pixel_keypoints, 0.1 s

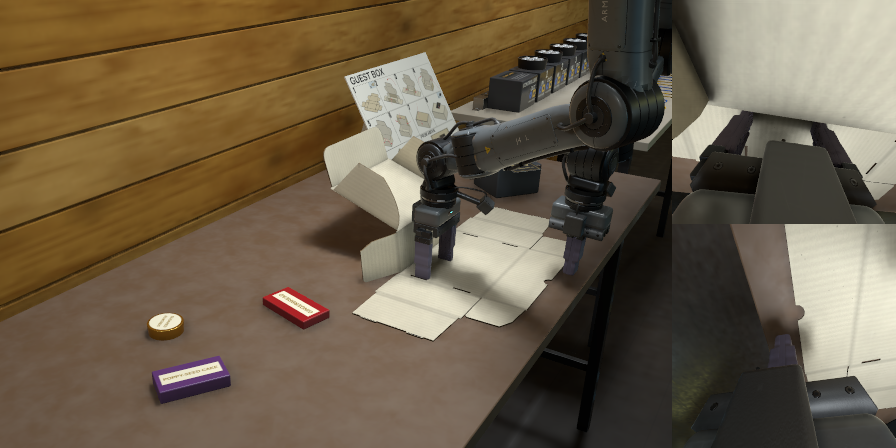R 431 77 1298, -4 91 41, -83 -26 50, 0. L 187 73 1343, 0 92 39, 56 -32 76, 84. Base. Camera 611, 1 -92 -39

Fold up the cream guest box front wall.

R740481508735572506722566508 L601475502 B500500500
